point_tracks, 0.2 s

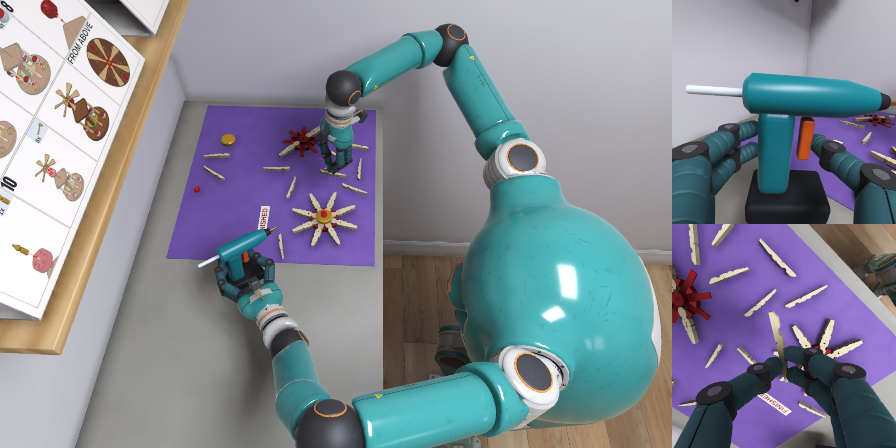R -11 -147 1244, -11 54 83, 65 68 -35, 1, tips 0 -10 145, 12 8 147, -12 9 147. L -209 81 1103, -52 -65 56, 85 -42 30, 46, tips 0 33 146, 12 -31 147, -12 -31 147. Base. Camera 1067, -1 -57 -82
0: (336.1, 126.7, 1.144)
1: (327.5, 158.7, 1.248)
2: (333.2, 164.3, 1.240)
3: (0.000, -0.010, 0.145)
4: (0.012, 0.008, 0.147)
5: (-0.012, 0.009, 0.147)
10: (261.8, 302.6, 1.037)
11: (250.9, 254.3, 1.113)
12: (222.6, 268.1, 1.094)
13: (0.000, 0.033, 0.146)
14: (0.012, -0.031, 0.147)
15: (-0.012, -0.031, 0.147)
base: (0.000, 0.000, 0.000)

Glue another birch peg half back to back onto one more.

0: (342.9, 116.7, 1.180)
1: (334.7, 147.7, 1.286)
2: (337.0, 153.9, 1.276)
3: (0.000, -0.002, 0.142)
4: (0.012, 0.001, 0.144)
5: (-0.012, 0.003, 0.145)
10: (261.8, 302.5, 1.036)
11: (247.7, 255.8, 1.111)
12: (226.0, 266.4, 1.095)
13: (0.000, 0.027, 0.145)
14: (0.012, -0.027, 0.146)
15: (-0.012, -0.026, 0.146)
